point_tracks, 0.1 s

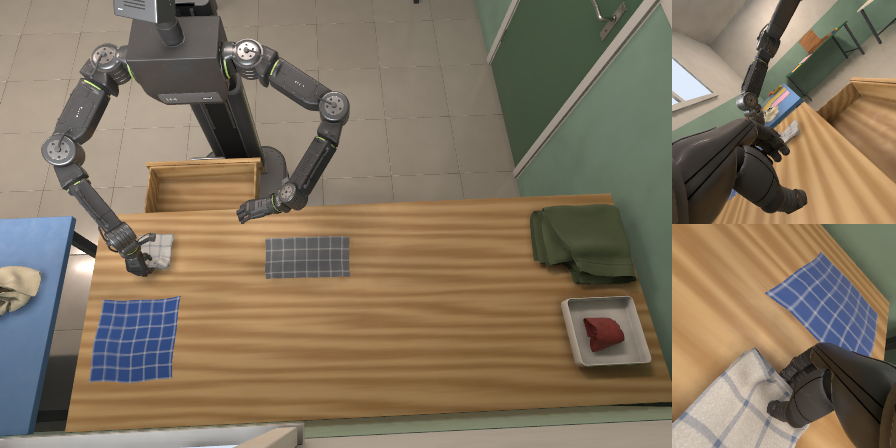R -638 135 1475, -2 1 100, 4 100 -1, 15, tips 13 25 104, 18 53 105, 3 53 105, -10 53 102, -23 55 92. L -280 -32 1422, -34 38 86, 94 6 35, 43, tips 12 -11 105, 18 -67 106, 3 -67 105, -11 -68 103, -23 -69 92. Base. Camera 2217, 0 -38 -92
0: (133.3, 265.3, 1.355)
1: (148.9, 257.1, 1.475)
2: (149.3, 267.4, 1.474)
3: (0.013, 0.025, 0.104)
4: (0.018, 0.053, 0.105)
5: (0.003, 0.053, 0.105)
6: (-0.010, 0.053, 0.102)
7: (-0.023, 0.055, 0.092)
10: (257.2, 197.5, 1.319)
11: (259.9, 213.9, 1.433)
12: (240.7, 212.6, 1.411)
13: (0.012, -0.011, 0.105)
14: (0.018, -0.067, 0.106)
15: (0.003, -0.067, 0.105)
16: (-0.011, -0.068, 0.103)
17: (-0.023, -0.069, 0.092)
base: (0.000, 0.000, 0.000)

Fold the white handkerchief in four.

0: (132.9, 263.3, 1.353)
1: (148.8, 257.5, 1.474)
2: (148.9, 269.4, 1.470)
3: (0.013, 0.023, 0.104)
4: (0.018, 0.055, 0.105)
5: (0.003, 0.055, 0.105)
6: (-0.010, 0.057, 0.102)
7: (-0.023, 0.058, 0.092)
10: (257.2, 197.5, 1.319)
11: (260.0, 213.9, 1.433)
12: (240.7, 212.7, 1.411)
13: (0.012, -0.012, 0.105)
16: (-0.011, -0.067, 0.103)
